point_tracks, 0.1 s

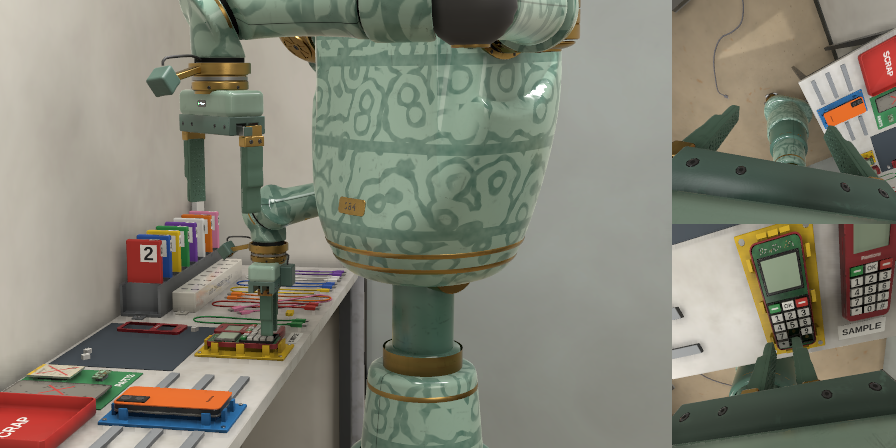R -119 182 1694, 0 99 16, 17 -16 97, 22. L -130 -31 1091, 0 99 16, -61 -12 78, 110. Base. Camera 503, 0 -99 -16
0: (267.7, 259.2, 1.675)
1: (265.4, 328.5, 1.674)
2: (271.0, 322.4, 1.714)
10: (219.2, 89.9, 1.072)
11: (193.5, 190.1, 1.142)
12: (252.5, 201.6, 1.040)
base: (0.000, 0.000, 0.000)

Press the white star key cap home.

0: (268.1, 259.4, 1.675)
1: (267.3, 327.0, 1.684)
2: (270.0, 324.1, 1.704)
10: (219.3, 89.9, 1.072)
11: (193.5, 190.1, 1.142)
12: (252.6, 201.6, 1.040)
